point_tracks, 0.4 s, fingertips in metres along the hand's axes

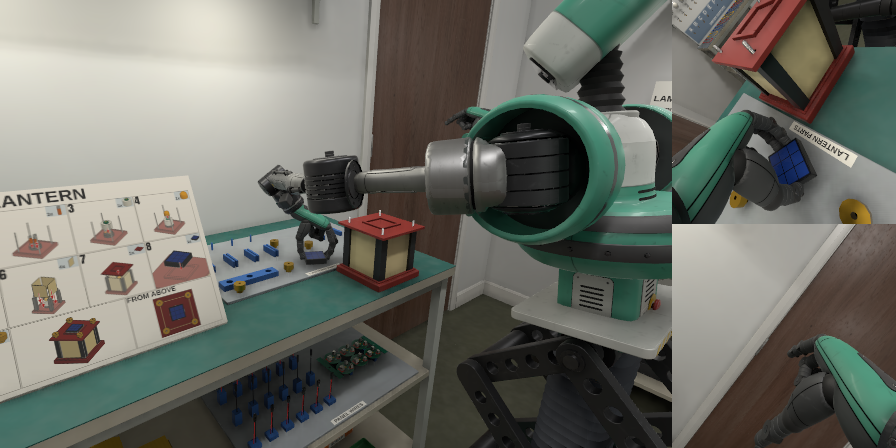R 396 -289 1245, -43 56 71, -45 -81 37, 72, tips 16 -12 123, 15 106 123, 6 44 74, -10 40 66, -21 39 59. L -54 79 1011, -4 95 30, -98 3 -22, 49, tips 15 -14 124, 24 -77 125, 6 -77 125, -10 -42 57, -22 -41 52. Base. Camera 416, 4 -95 -30
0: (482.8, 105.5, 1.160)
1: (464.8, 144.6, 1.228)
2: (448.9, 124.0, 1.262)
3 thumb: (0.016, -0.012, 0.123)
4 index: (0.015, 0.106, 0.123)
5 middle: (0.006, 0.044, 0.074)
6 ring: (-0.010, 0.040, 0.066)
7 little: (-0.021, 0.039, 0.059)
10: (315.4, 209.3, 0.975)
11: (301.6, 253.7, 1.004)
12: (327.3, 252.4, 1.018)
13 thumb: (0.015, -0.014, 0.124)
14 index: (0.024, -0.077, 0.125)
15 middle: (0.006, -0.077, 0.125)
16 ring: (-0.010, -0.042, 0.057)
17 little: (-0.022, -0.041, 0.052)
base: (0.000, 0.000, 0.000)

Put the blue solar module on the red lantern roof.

0: (482.9, 105.4, 1.159)
1: (464.9, 144.5, 1.227)
2: (449.0, 123.9, 1.261)
10: (319.0, 173.7, 0.943)
11: (307.6, 220.4, 0.975)
12: (328.4, 219.6, 0.987)
13 thumb: (0.017, -0.036, 0.121)
14 index: (0.023, -0.066, 0.124)
15 middle: (0.005, -0.066, 0.122)
17 little: (-0.021, -0.041, 0.051)
